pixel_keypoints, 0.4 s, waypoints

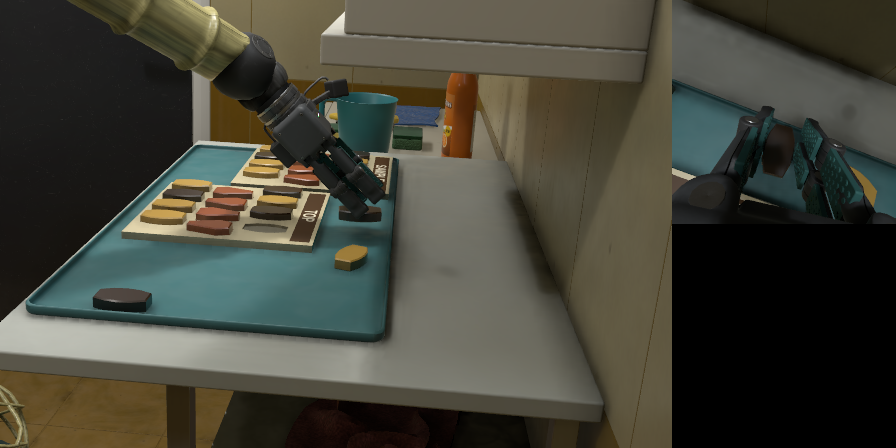R 35 -43 1151, 68 69 25, 1 32 -95, 34. Camera 390, 5 -95 -32

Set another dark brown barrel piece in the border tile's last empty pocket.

R415332487475427481473440488
